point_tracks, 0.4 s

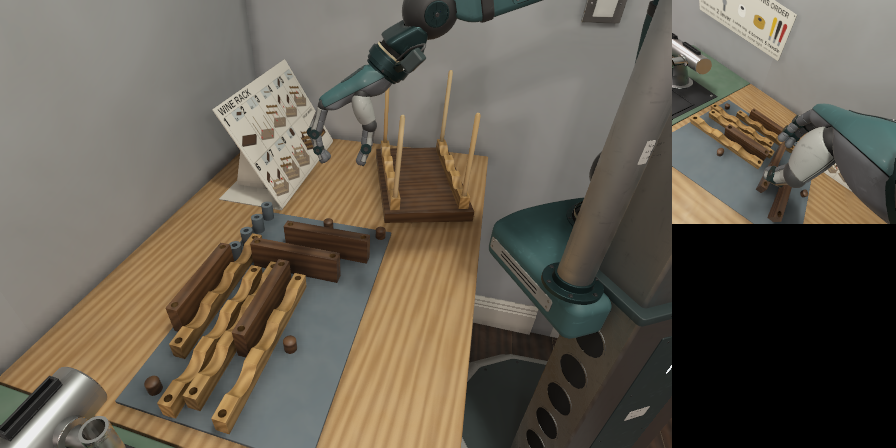R 10 -108 668, -2 92 39, -96 -12 24, 44, tips 15 17 124, 21 76 125, 4 76 125. Base. Camera 1403, -3 -80 -60
0: (343.5, 73.5, 0.621)
1: (361.4, 156.0, 0.661)
2: (322.1, 152.6, 0.676)
3: (0.015, 0.017, 0.124)
4: (0.021, 0.076, 0.125)
5: (0.004, 0.076, 0.125)
base: (0.000, 0.000, 0.000)

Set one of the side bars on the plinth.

0: (302.2, 105.3, 0.653)
1: (321.6, 182.3, 0.692)
2: (284.8, 178.4, 0.708)
3: (0.015, 0.017, 0.125)
